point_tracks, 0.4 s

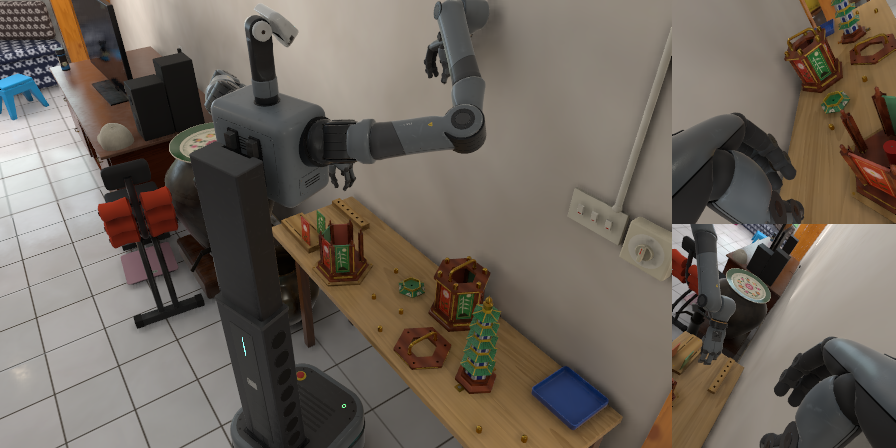R 297 -430 1565, 5 80 59, -44 -52 74, 38, tips 17 20 123, 26 74 125, 6 74 124, -13 40 67. L 19 -145 2013, 5 83 56, -91 -20 37, 20, tips 16 -28 124, 25 -65 125, 6 -65 124, -13 -40 67. Base. Camera 1345, -4 -80 -59
0: (440.2, 32.5, 1.494)
1: (443.4, 77.6, 1.544)
2: (431.8, 71.4, 1.587)
3: (0.017, 0.020, 0.123)
4: (0.026, 0.074, 0.125)
5: (0.006, 0.074, 0.124)
6: (-0.013, 0.040, 0.067)
10: (338.5, 155.3, 1.946)
11: (335.2, 183.3, 2.021)
12: (345.0, 185.1, 2.005)
13: (0.016, -0.028, 0.124)
14: (0.025, -0.065, 0.125)
15: (0.006, -0.065, 0.124)
16: (-0.013, -0.040, 0.067)
base: (0.000, 0.000, 0.000)

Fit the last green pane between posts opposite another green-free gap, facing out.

0: (440.0, 32.5, 1.494)
1: (443.3, 77.6, 1.544)
2: (431.7, 71.3, 1.587)
5: (0.006, 0.073, 0.124)
6: (-0.013, 0.040, 0.066)
10: (327.9, 154.3, 1.955)
11: (325.1, 183.1, 2.024)
12: (335.8, 182.2, 2.024)
13: (0.017, -0.028, 0.124)
14: (0.025, -0.066, 0.125)
16: (-0.013, -0.040, 0.066)
